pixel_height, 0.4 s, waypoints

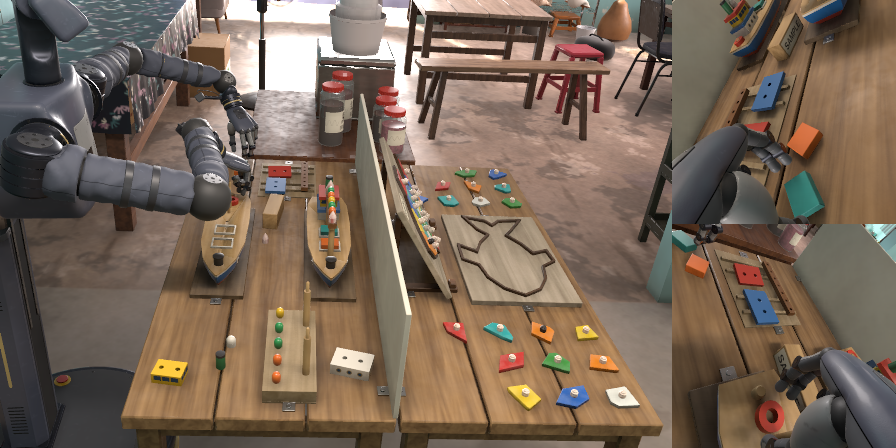R -227 821 1631, 0 100 0, 74 0 67, 44, tips 15 17 124, 24 77 125, 6 77 125, -10 40 66, -22 39 60. L -253 870 2014, 0 100 0, -65 0 76, 54, tips 15 -12 125, 24 -81 125, 6 -82 125, -10 -41 66, -22 -39 60. Camera 914, 3 48 88, 100 -6 0

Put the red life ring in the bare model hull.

R231197077500500500489t500506500i500494500m500494500r500500500l500500500 L239151044500500500501t500500500i500500500m500500500r500500500l500500499
